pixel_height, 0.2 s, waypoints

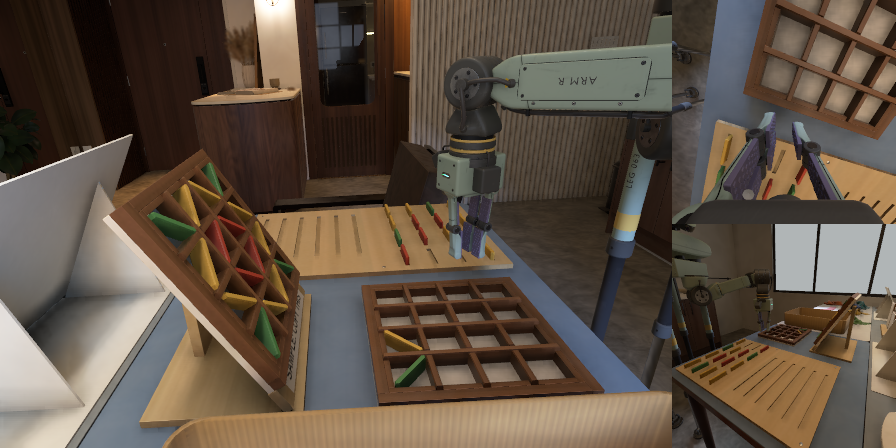R 191 285 578, 0 100 -1, -94 -1 -35, 21. Base. Camera 354, -2 38 92, 100 5 0

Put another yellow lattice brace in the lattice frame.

R480225069501511500500 B500500500
